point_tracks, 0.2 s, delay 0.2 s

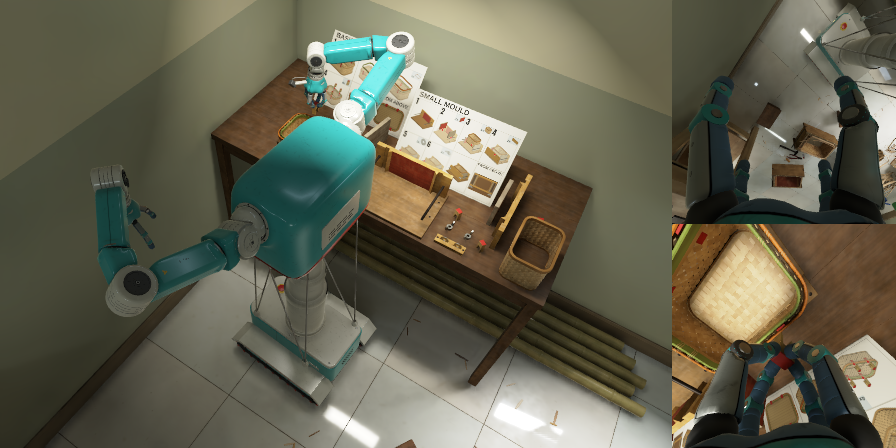R -79 -458 1939, -6 59 80, 49 -69 54, 16, tips 0 -14 122, 9 0 122, 0 15 122, -13 0 122. L -558 22 1400, -6 60 80, 58 -63 51, 126, tips 0 73 123, 73 0 123, 0 -73 123, -73 0 123. Base. Camera 1461, 6 -60 -80
0: (314.9, 76.5, 1.842)
1: (311.7, 105.1, 1.929)
2: (316.4, 99.9, 1.949)
3: (0.000, -0.014, 0.122)
4: (0.009, 0.000, 0.122)
5: (0.000, 0.015, 0.122)
6: (-0.013, 0.000, 0.122)
10: (119.2, 203.5, 1.304)
11: (151.9, 214.3, 1.438)
12: (110.1, 248.5, 1.363)
13: (0.000, 0.073, 0.123)
14: (0.073, 0.000, 0.123)
15: (0.000, -0.073, 0.123)
16: (-0.073, 0.000, 0.123)
base: (0.000, 0.000, 0.000)

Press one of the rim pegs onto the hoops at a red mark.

0: (312.2, 79.8, 1.845)
1: (310.0, 107.1, 1.936)
2: (313.0, 104.1, 1.947)
3: (0.000, 0.012, 0.103)
4: (-0.025, 0.000, 0.088)
5: (-0.001, -0.022, 0.091)
6: (0.025, 0.000, 0.088)
10: (119.3, 203.5, 1.304)
11: (152.0, 214.3, 1.438)
12: (110.2, 248.5, 1.363)
